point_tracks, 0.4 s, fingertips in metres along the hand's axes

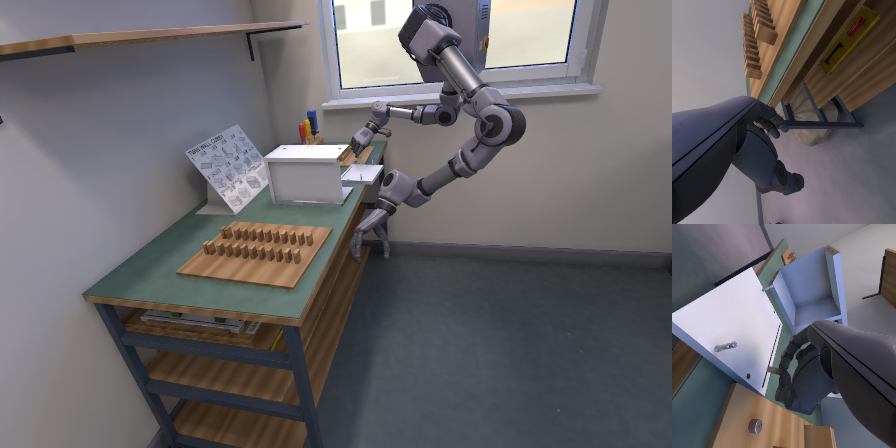R 96 -321 1765, -42 73 54, -44 35 -82, 0, tips 15 37 107, 21 53 109, 5 45 63, -12 42 56, -28 39 51. L 106 97 1075, 16 98 -11, 98 -16 -6, 65, tips 15 -6 124, 24 -87 125, 5 -87 125, -14 -86 122, -36 -87 109. Base. Camera 1417, -11 -88 -47
0: (366.6, 134.3, 1.700)
1: (355.8, 155.5, 1.773)
2: (354.1, 156.4, 1.756)
3 thumb: (0.015, 0.037, 0.107)
4 index: (0.021, 0.053, 0.109)
5 middle: (0.005, 0.045, 0.063)
6 ring: (-0.012, 0.042, 0.056)
7 little: (-0.028, 0.039, 0.051)
10: (364.5, 216.1, 1.088)
11: (385.8, 254.1, 1.073)
12: (356.9, 258.7, 1.078)
13 thumb: (0.015, -0.006, 0.124)
14 index: (0.024, -0.087, 0.125)
15 middle: (0.005, -0.087, 0.125)
16 ring: (-0.014, -0.086, 0.122)
17 little: (-0.036, -0.087, 0.109)
base: (0.000, 0.000, 0.000)

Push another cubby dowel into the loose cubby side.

0: (372.7, 137.8, 1.702)
1: (355.9, 154.6, 1.772)
2: (354.4, 155.1, 1.755)
3 thumb: (0.017, 0.043, 0.105)
4 index: (0.020, 0.046, 0.104)
6 ring: (-0.012, 0.043, 0.055)
7 little: (-0.028, 0.040, 0.050)
13 thumb: (0.015, -0.007, 0.124)
16 ring: (-0.014, -0.087, 0.122)
17 little: (-0.037, -0.087, 0.109)
